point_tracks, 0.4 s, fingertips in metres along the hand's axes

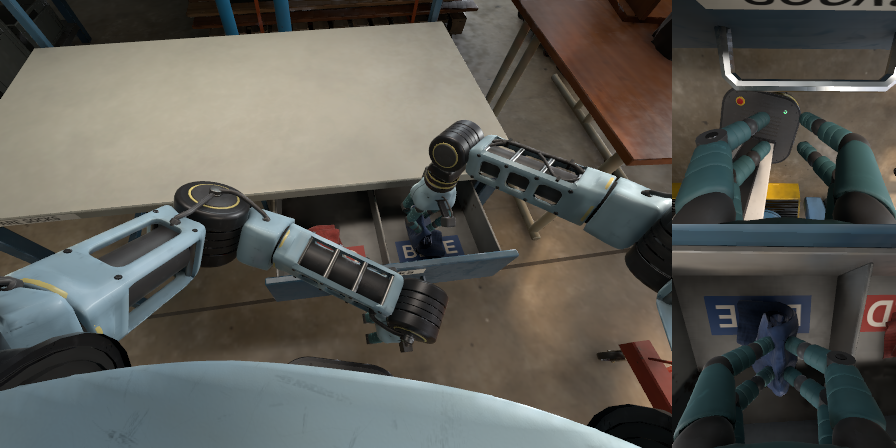R 190 -5 675, -4 56 83, -99 8 -10, 7, tips 19 -16 129, 19 8 129, -19 5 129, -19 -17 130. L 108 210 601, -1 42 91, 99 -10 6, 30, tips 18 24 131, 19 -23 131, -19 -23 131, -19 23 131. Base. Head 7 60. Camera 1345, 0 -50 -87
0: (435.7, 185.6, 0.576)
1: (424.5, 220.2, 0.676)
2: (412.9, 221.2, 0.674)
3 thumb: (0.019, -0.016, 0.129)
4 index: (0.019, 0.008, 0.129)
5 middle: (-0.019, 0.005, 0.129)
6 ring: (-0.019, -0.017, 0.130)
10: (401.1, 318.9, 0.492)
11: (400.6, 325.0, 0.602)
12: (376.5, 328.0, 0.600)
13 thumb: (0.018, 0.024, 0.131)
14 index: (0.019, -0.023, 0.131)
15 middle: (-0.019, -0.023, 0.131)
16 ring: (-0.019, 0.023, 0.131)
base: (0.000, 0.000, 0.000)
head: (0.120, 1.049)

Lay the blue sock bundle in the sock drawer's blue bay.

0: (449.3, 193.4, 0.605)
1: (421.5, 226.3, 0.700)
2: (414.3, 225.8, 0.693)
3 thumb: (0.019, -0.004, 0.125)
4 index: (0.019, -0.011, 0.120)
5 middle: (-0.019, -0.012, 0.120)
6 ring: (-0.019, 0.000, 0.123)
10: (401.2, 318.8, 0.492)
11: (400.7, 324.9, 0.603)
12: (376.5, 327.9, 0.600)
